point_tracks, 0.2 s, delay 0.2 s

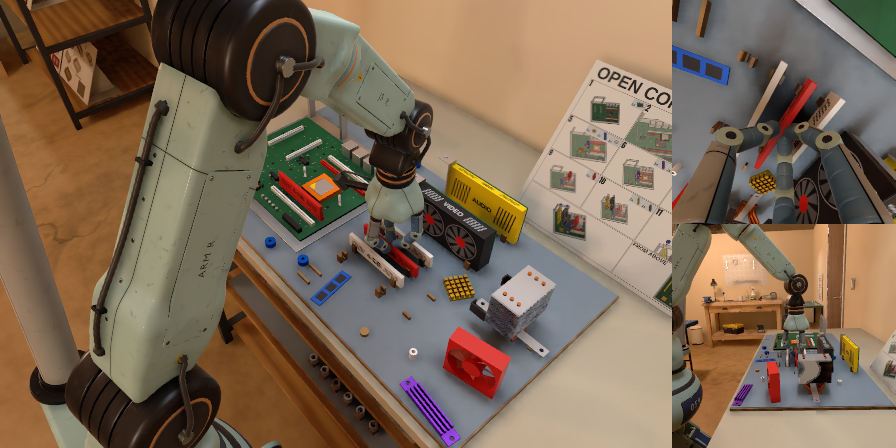R 96 32 917, 4 69 72, 78 -47 42, 2, tips 0 -13 146, 5 4 146, -6 4 145. Base. Camera 726, -4 -70 -71
0: (393.7, 190.1, 0.830)
1: (386.1, 244.5, 0.912)
2: (395.5, 238.2, 0.921)
3: (0.000, -0.013, 0.146)
4: (0.005, 0.004, 0.146)
5: (-0.006, 0.004, 0.145)
base: (0.000, 0.000, 0.000)

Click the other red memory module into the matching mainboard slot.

0: (394.4, 180.5, 0.817)
1: (386.4, 236.8, 0.898)
2: (396.4, 230.2, 0.908)
3: (0.000, 0.002, 0.137)
4: (-0.013, -0.007, 0.132)
5: (0.010, -0.006, 0.132)
